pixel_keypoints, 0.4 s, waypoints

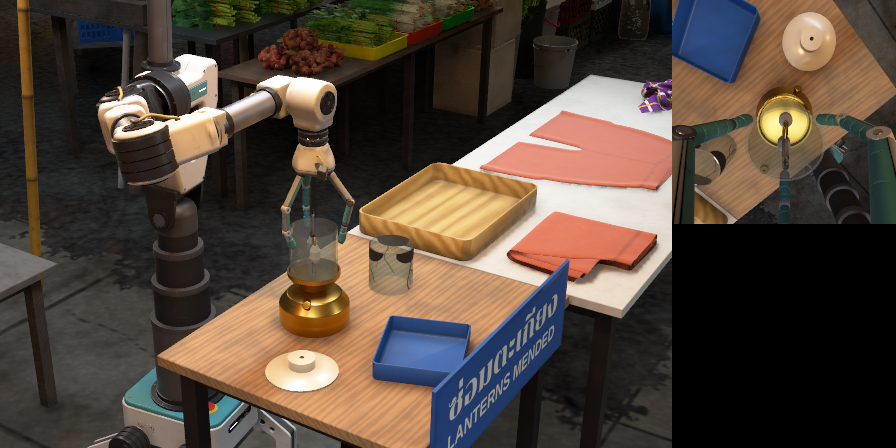R -45 23 2084, 0 91 42, -96 -12 26, 102, tips 0 -57 199, 50 29 200, -50 30 199. Base. Camera 1092, 0 -91 -42

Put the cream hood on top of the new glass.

R476377482511467481443455483t500489500i509505500m491504500 B500500500
